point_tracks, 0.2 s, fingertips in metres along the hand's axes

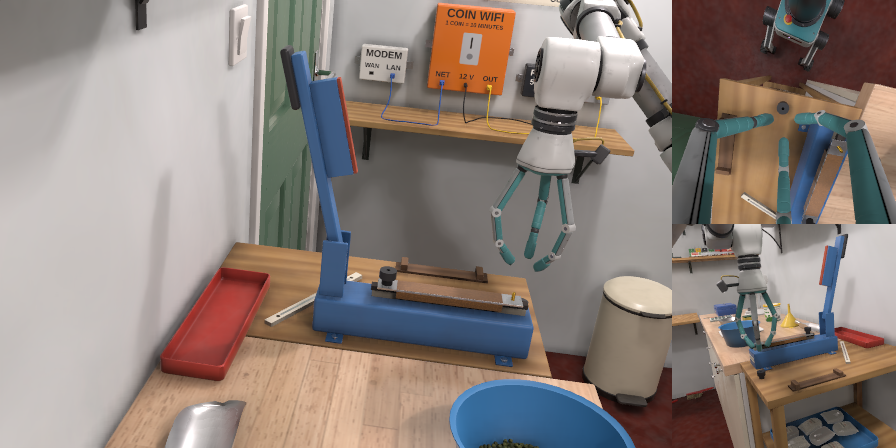R 292 52 1089, -8 92 38, -42 32 -85, 34, tips 0 -23 199, 20 12 199, -20 11 200. Camera 545, 8 -92 -39
0: (540.1, 183.0, 1.043)
1: (528.6, 250.5, 1.112)
2: (521.8, 263.1, 1.066)
3 thumb: (0.000, -0.023, 0.199)
4 index: (0.020, 0.012, 0.199)
5 middle: (-0.020, 0.011, 0.200)

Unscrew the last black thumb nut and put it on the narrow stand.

0: (519.3, 173.0, 1.024)
1: (518.3, 245.7, 1.083)
2: (492.0, 251.1, 1.057)
4 index: (0.019, 0.012, 0.199)
5 middle: (-0.020, 0.011, 0.199)
